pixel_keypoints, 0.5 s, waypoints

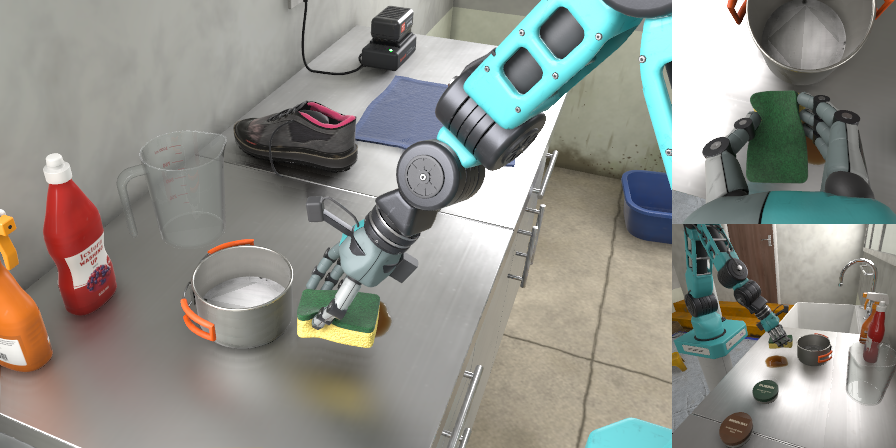R -13 93 818, -54 65 53, 12 -57 81, 40, tips 0 -32 122, 19 21 124, 0 23 124, -19 24 124. Camera 619, 0 -82 -58

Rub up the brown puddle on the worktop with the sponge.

R554522525495623542505588524t500506500i500498500m500497499r500496499
